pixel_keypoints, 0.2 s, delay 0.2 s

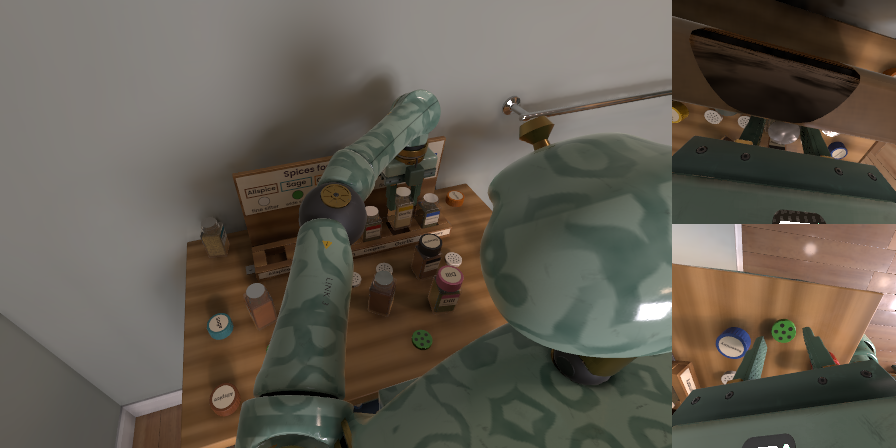R 405 91 717, 2 72 69, 60 55 -59, 51. L 148 -50 768, 2 72 69, 96 -21 19, 43. Base. Camera 609, -2 -72 -69

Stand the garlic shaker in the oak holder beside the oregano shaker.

R714502500 L570402504575465503552473505 B500500500
